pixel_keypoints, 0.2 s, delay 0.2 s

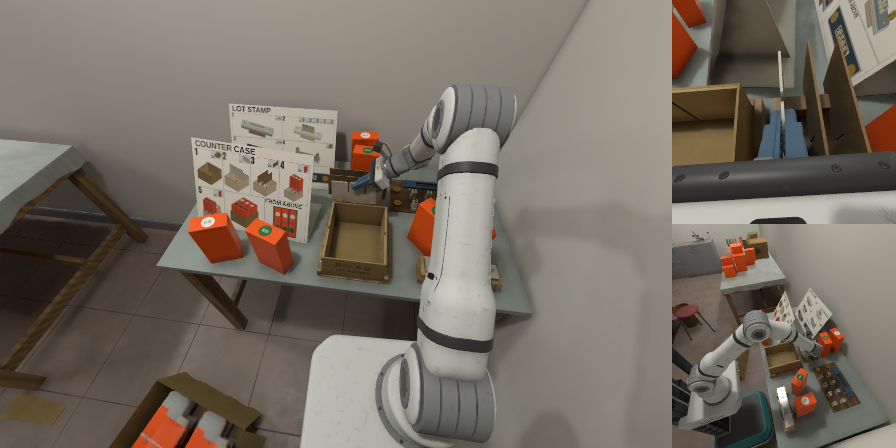R 68 -132 884, -76 31 58, 13 -79 60, 2. Base. Camera 750, 0 -62 -78

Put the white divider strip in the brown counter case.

R553398407519426419520422413
